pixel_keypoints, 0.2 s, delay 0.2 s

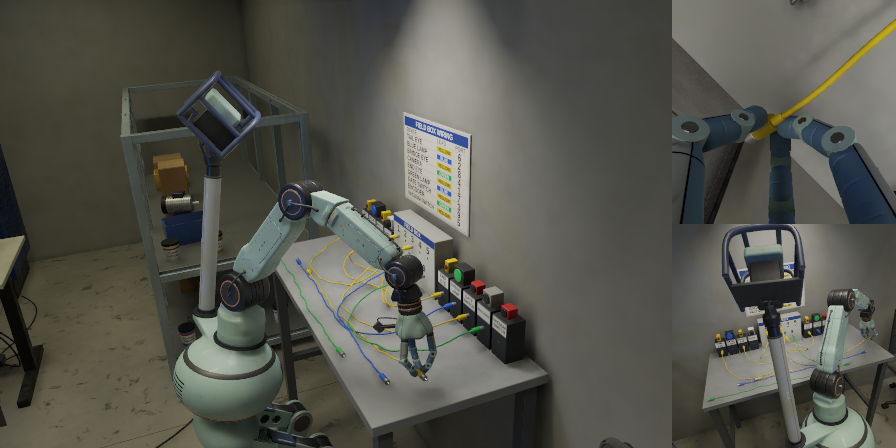R 213 362 1417, 18 97 15, 73 -23 64, 6, tips 0 -24 145, 3 0 145, -7 0 146. Base. Camera 937, -7 -93 -37

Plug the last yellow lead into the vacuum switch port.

R581633504587704502593692513t500519492i475487479m528487478
